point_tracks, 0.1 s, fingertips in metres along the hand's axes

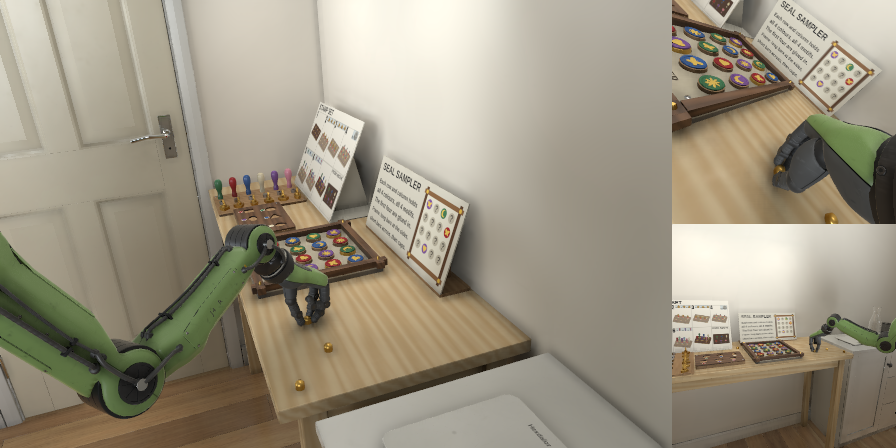R -56 180 992, 6 92 39, 81 -27 52, 10, tips 15 32 126, 24 56 126, 6 57 126, -10 40 66. Base. Camera 561, -7 -92 -39
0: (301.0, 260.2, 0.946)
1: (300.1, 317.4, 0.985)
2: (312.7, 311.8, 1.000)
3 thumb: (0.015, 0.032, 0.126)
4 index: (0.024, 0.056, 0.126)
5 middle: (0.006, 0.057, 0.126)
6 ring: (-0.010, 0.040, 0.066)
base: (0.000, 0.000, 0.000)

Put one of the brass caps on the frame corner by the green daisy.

0: (301.5, 261.1, 0.947)
1: (302.7, 317.3, 0.988)
2: (311.2, 313.6, 0.998)
3 thumb: (0.016, 0.044, 0.122)
4 index: (0.023, 0.053, 0.124)
5 middle: (0.006, 0.052, 0.123)
6 ring: (-0.010, 0.040, 0.064)
